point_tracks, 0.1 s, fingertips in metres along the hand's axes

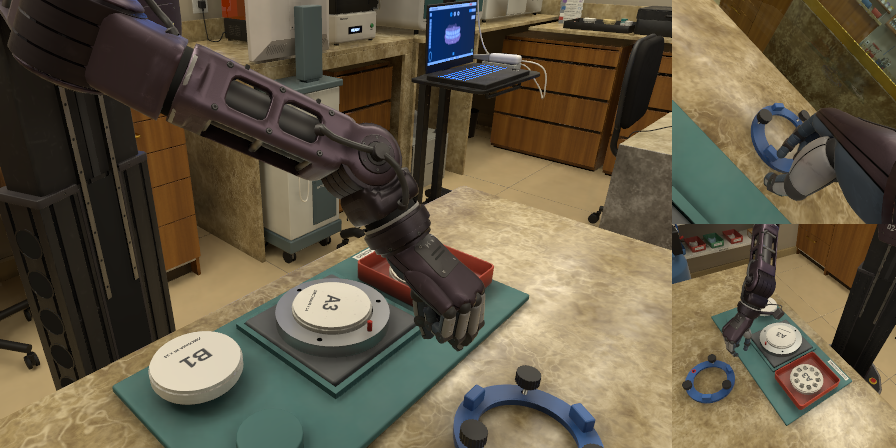R 113 116 551, 2 87 49, 83 26 -50, 11, tips 13 21 104, 14 53 104, 5 37 62, -8 34 55, -18 33 50. Base. Camera 427, 0 -89 -45
0: (454.8, 235.5, 0.492)
1: (430.1, 330.0, 0.559)
2: (458.4, 341.2, 0.543)
3 thumb: (0.013, 0.021, 0.104)
4 index: (0.014, 0.053, 0.104)
5 middle: (0.005, 0.037, 0.062)
6 ring: (-0.008, 0.034, 0.055)
7 little: (-0.018, 0.033, 0.050)
base: (0.000, 0.000, 0.000)

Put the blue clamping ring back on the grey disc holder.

0: (482.6, 244.7, 0.479)
1: (459.2, 344.4, 0.540)
2: (477.2, 353.2, 0.529)
3 thumb: (0.014, 0.029, 0.102)
4 index: (0.014, 0.049, 0.103)
5 middle: (0.005, 0.037, 0.061)
6 ring: (-0.008, 0.033, 0.055)
